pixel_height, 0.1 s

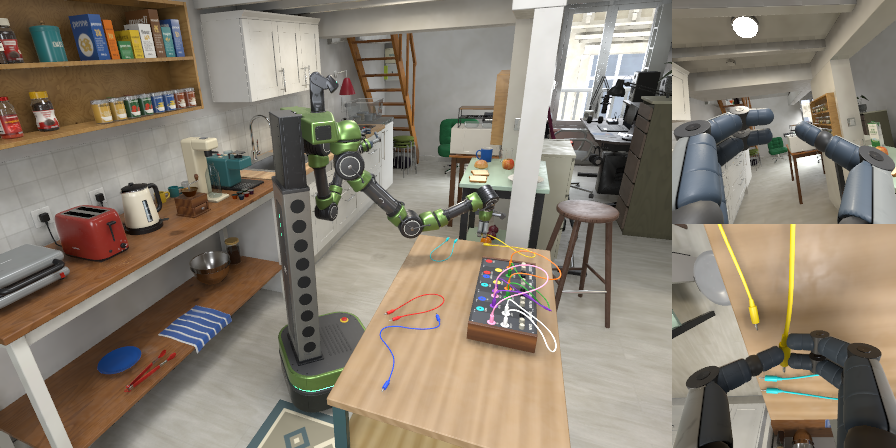R 635 804 1684, -1 100 7, -43 5 -90, 2, tips 0 -9 126, 12 11 130, -12 10 131. L 194 427 2355, 48 -51 71, 87 22 -44, 21, tips 0 20 130, 12 -18 131, -12 -18 131. Base. Camera 877, -2 39 92, 100 5 0

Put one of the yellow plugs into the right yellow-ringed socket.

R477228106493485482498t500517488i500484490m500483489 L372130450500500500499t500500500i500500500m500499500 B500500500
